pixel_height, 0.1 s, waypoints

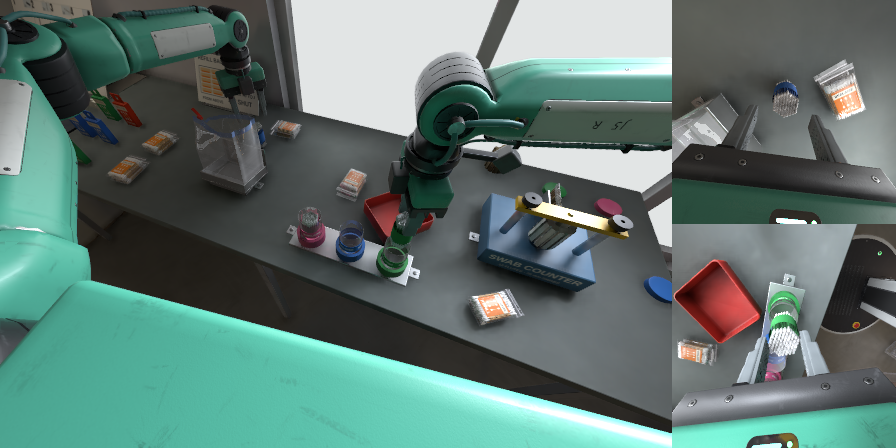R 122 358 268, 1 100 0, 0 0 -100, 38. L -242 429 692, 0 100 0, 86 0 50, 62. Base. Camera 539, 0 81 58, 100 0 0

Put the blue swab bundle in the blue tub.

R404224161499500501497 L252117095 B500500500
